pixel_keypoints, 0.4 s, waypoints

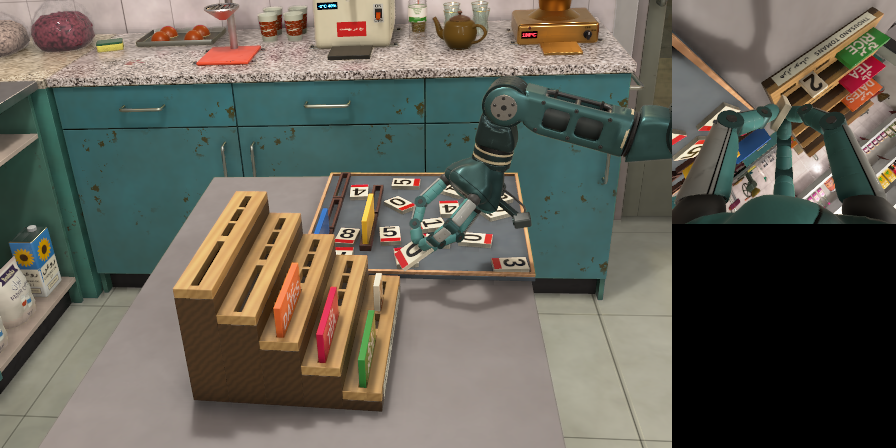R 137 26 1146, -67 75 3, -56 -47 -69, 8, tips 0 -15 153, 9 5 151, -9 5 151. Base. Camera 644, -6 -89 -46

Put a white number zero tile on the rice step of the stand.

R606414495575521491575520490t500513494i499493498m503492497 B500500500
